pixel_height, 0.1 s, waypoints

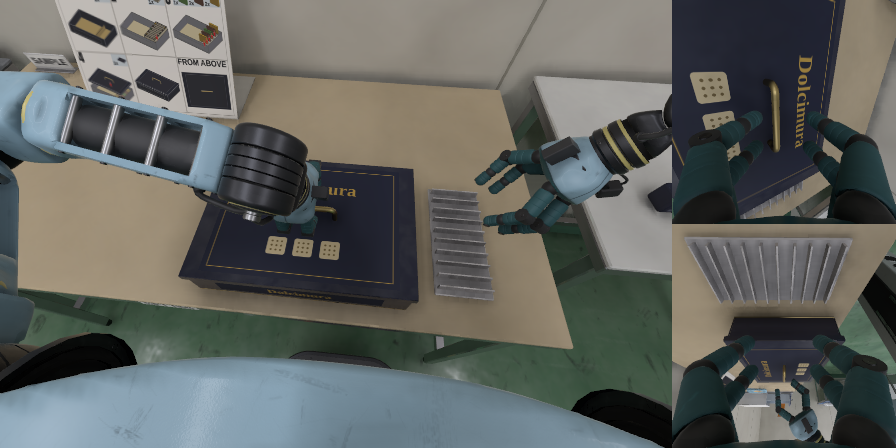R 248 366 247, -54 84 5, -9 0 -100, 60, tips 18 -38 131, 19 38 131, -19 38 131, -19 -38 131. L -55 390 270, 4 88 47, 10 -48 87, 45, tips 19 31 131, 19 -30 131, -19 -32 131, -19 30 131. Base. Head 6 60. Camera 536, 0 87 50, 100 0 0

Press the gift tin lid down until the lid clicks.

R495202171500500500501t500500500i500500500m500500500r500500500 L260180196470503504519t500510500i500489500m500491500r500510500 B500500500 E495497
